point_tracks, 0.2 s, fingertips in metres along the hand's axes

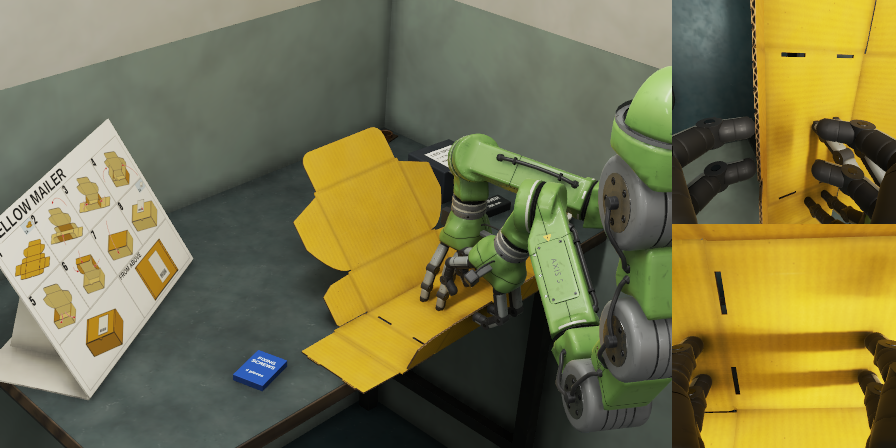R 222 107 1942, -4 86 51, -72 33 -61, 126, tips 19 -75 147, 18 74 146, -18 74 146, -18 -74 146. L 221 131 1790, -33 62 71, -62 -71 33, 44, tips 18 31 131, 18 -29 130, -18 -30 130, -18 31 130. Base. Camera 1876, 3 -86 -50
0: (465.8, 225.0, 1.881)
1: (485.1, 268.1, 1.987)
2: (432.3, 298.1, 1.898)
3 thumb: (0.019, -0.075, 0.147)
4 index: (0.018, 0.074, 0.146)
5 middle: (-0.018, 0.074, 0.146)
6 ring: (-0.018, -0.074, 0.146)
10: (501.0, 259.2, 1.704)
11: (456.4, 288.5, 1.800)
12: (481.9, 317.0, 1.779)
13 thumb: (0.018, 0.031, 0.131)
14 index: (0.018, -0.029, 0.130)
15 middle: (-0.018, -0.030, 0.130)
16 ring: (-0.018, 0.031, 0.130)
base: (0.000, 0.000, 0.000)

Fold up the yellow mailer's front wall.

0: (465.9, 229.8, 1.886)
1: (483.8, 273.6, 1.989)
2: (434.3, 302.0, 1.904)
3 thumb: (0.018, -0.070, 0.148)
4 index: (0.018, 0.071, 0.148)
5 middle: (-0.018, 0.072, 0.147)
6 ring: (-0.018, -0.071, 0.148)
10: (499.5, 245.1, 1.671)
11: (454.3, 279.8, 1.764)
12: (484.5, 306.5, 1.744)
14 index: (0.018, -0.030, 0.131)
16 ring: (-0.018, 0.030, 0.130)
